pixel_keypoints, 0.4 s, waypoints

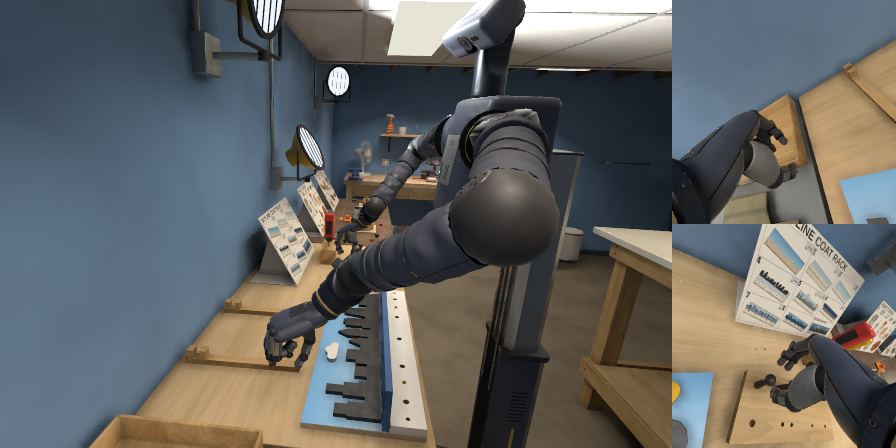R 40 109 1377, -4 96 27, -81 -19 56, 35, tips 15 22 124, 24 72 126, 6 72 125, -10 40 66, -22 39 59. L -95 257 664, -15 95 26, 99 12 12, 19, tips 15 -23 124, 16 -70 125, 6 -43 74, -10 -40 66, -22 -39 60. Base. Camera 614, 4 -96 -27

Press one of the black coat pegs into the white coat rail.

R511496501516544499502538503t500501500i500500500m500500500r500500500l500500500 L456617500461703501438701500t500501500i500500500m500500500r500500500l500500500 B500500500
